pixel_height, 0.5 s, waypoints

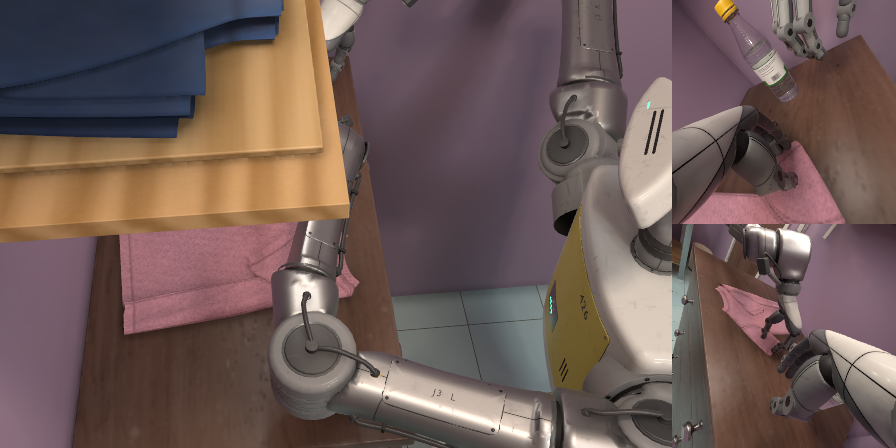R -14 866 1025, -14 99 -3, -66 -11 -75, 38, tips 14 24 134, 25 77 135, 6 78 135, -11 79 132. L -98 948 877, 0 100 0, 59 0 -81, 35, tips 14 -25 134, 25 -76 136, 6 -77 135, -11 -77 131. Base. Camera 1150, 1 77 63, 100 -1 0

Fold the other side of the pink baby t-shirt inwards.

R322080283500499500501t500500500i500500500m500501500r500500500 L271177199500500500501t500500500i500500500m500499500r500500500 B500500500
